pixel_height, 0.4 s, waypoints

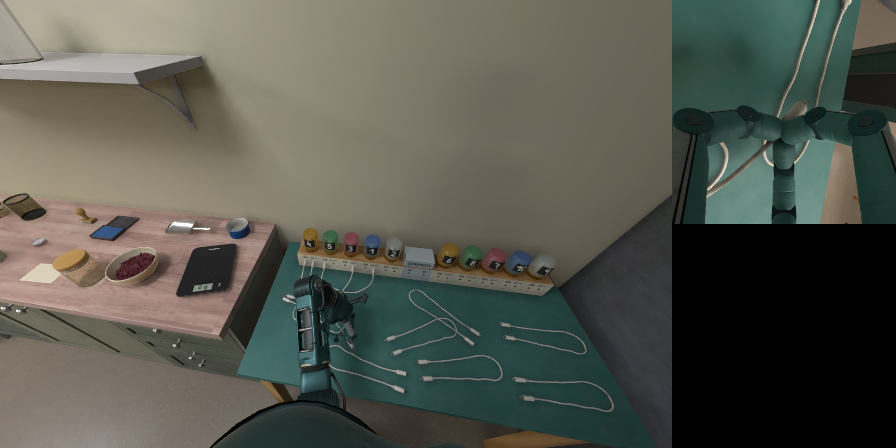R 38 750 279, 33 82 -47, -47 -29 -83, 2, tips 0 -10 136, 5 3 134, -10 6 136. Base. Head -23 43. Camera 801, 0 68 73, 100 0 0

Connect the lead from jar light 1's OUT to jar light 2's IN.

R350333051506529509499t500511492i489494491m513492489 B500500500
